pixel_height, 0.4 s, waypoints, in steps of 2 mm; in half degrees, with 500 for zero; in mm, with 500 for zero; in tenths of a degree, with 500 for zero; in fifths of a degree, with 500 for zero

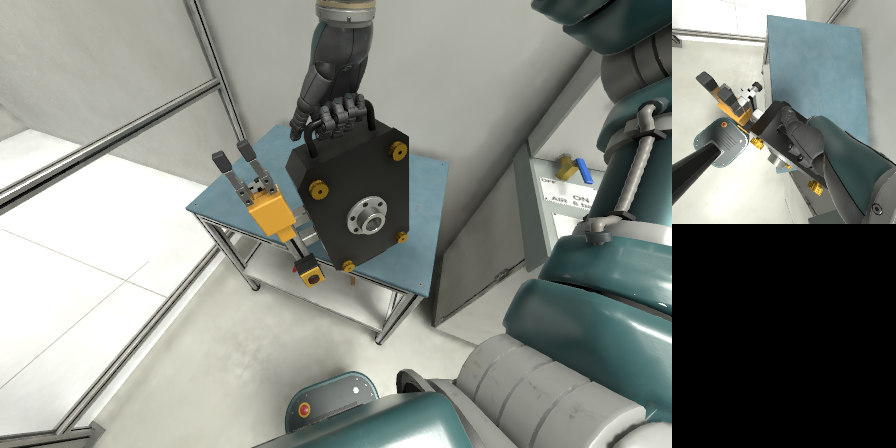R 6 185 267, 25 80 -54, -40 59 70, 0, tips 55 100 78, 23 51 64, 5 47 59, -12 45 56, -28 42 59. Base. Head -17 52. Camera 1420, 0 79 61, 100 0 0

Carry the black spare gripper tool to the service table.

R336141624507499503500t500500500i500500496m500501497r500501498l500500499 B575582429
